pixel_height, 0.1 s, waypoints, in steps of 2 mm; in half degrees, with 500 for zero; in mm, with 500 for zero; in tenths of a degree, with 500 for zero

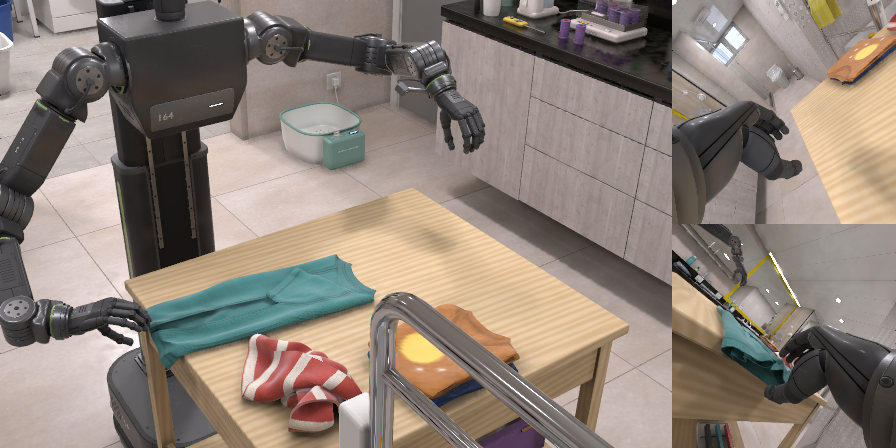R -368 943 1248, 77 64 4, 64 -77 4, 44, tips 13 11 105, 18 67 105, 3 68 105, -10 69 102, -23 70 92. L 253 754 1623, 14 97 -22, -53 26 81, 40, tips 12 -13 104, 18 -66 105, 3 -66 105, -10 -66 102, -23 -68 92. Base. Camera 1776, 0 50 87, 100 1 0

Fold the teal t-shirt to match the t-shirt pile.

R137332413501504482510t500496500i500504500m500504500r500503500l500504500 L459146511500500500501t500500500i500500500r500500500l500500500 B500500500
